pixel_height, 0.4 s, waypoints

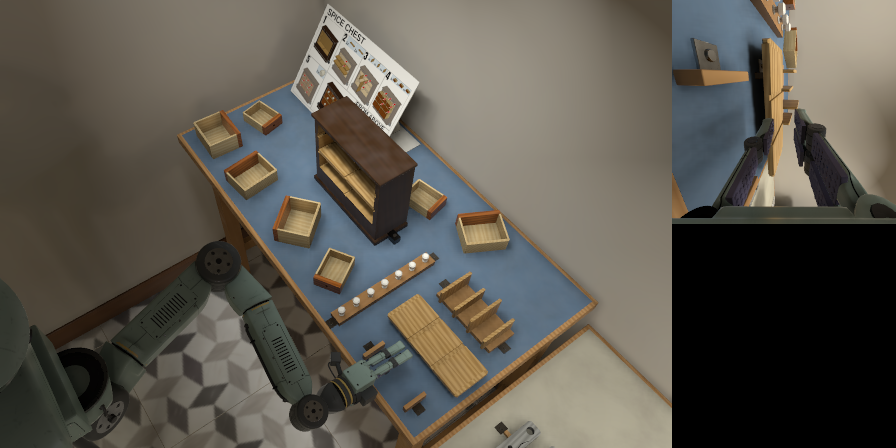R 139 1275 541, 80 17 57, 14 -99 10, 26. Base. Camera 1339, 0 82 58, 100 0 0

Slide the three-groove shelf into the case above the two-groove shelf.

R401365038500500500500 B500500500
